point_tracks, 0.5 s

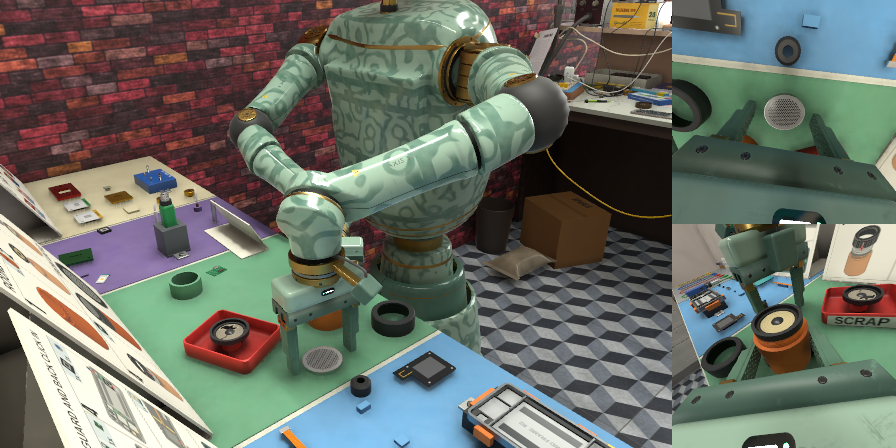R -14 116 812, -2 65 -76, -100 2 5, 63. L -18 171 726, 4 91 42, -85 25 -46, 76. Base. Camera 478, -3 -91 -42
0: (328.5, 245.7, 0.903)
1: (353.6, 300.3, 0.810)
2: (298.2, 300.9, 0.814)
10: (316.7, 273.1, 0.676)
11: (289.3, 364.0, 0.704)
12: (351.4, 338.7, 0.748)
base: (0.000, 0.000, 0.000)

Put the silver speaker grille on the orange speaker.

0: (328.5, 246.1, 0.903)
1: (350.4, 300.7, 0.810)
2: (301.4, 301.3, 0.814)
10: (317.1, 275.5, 0.677)
11: (289.5, 366.2, 0.705)
12: (351.5, 340.9, 0.749)
